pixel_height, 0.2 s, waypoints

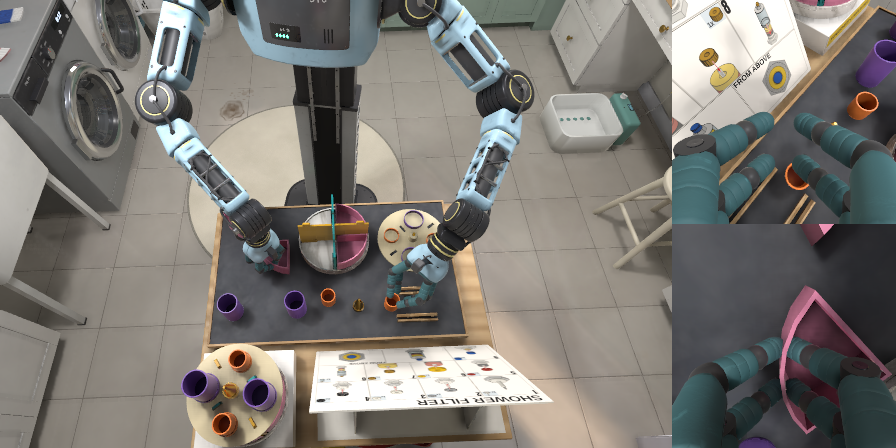R -193 981 421, 0 100 0, 68 0 74, 0, tips 19 -6 130, 19 7 130, -19 7 131, -19 -6 130. L 128 867 286, -53 71 -46, -66 0 75, 14, tips 18 15 131, 19 -15 131, -19 -15 131, -19 15 131. Base. Camera 1034, -1 88 47, 100 1 0

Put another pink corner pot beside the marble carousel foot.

R279255107500501500500t500519489i500472481m500471481r500527482 L399295167500500500500t500500500i500500500m500500500r500500500 B500500500
